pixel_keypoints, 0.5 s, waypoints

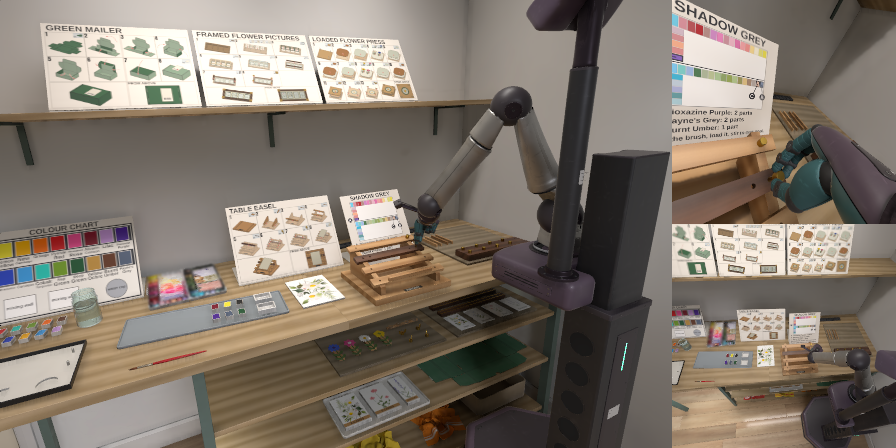R 299 55 1359, -9 83 54, 35 -49 80, 6, tips 15 32 124, 24 53 125, 7 53 125, -10 43 56, -22 42 51. Base. Camera 580, -4 -96 -27

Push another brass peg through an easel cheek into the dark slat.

R586483506578527509580523502t499509498i499498499m499494497r500499500l501500500 B500500500
